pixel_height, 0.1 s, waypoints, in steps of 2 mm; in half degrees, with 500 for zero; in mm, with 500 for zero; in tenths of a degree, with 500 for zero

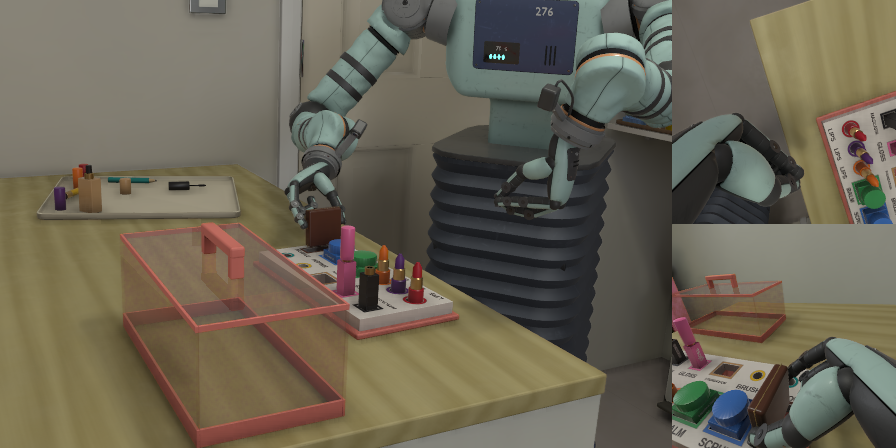R -11 326 1183, 38 63 -68, -87 0 -49, 35, tips 12 5 105, 12 70 105, 5 37 54. L 222 241 993, -75 47 47, -41 -88 24, 0, tips 10 -34 103, 18 -38 104, 3 -42 105. Base. Camera 1195, 1 27 96, 100 -4 0

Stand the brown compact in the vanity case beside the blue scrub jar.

R320220434501500500486t500507500i501494500m500500500 L502200477t501498499i501498500m500501499 B500500500
